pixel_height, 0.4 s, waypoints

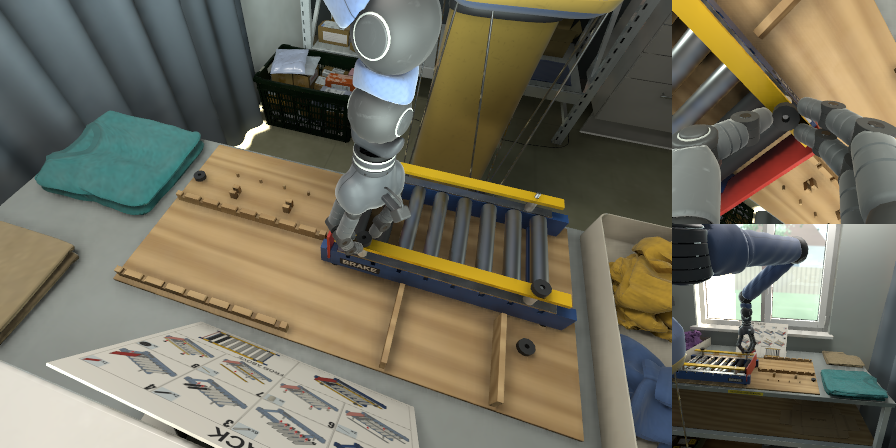R 54 517 352, 0 100 0, -89 0 -45, 23, tips 0 -23 176, 15 23 178, -15 22 178. Base. Camera 653, 0 81 59, 100 0 0

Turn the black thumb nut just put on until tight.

R365233138500504500480t500515495i500489497m500489496 B500500500
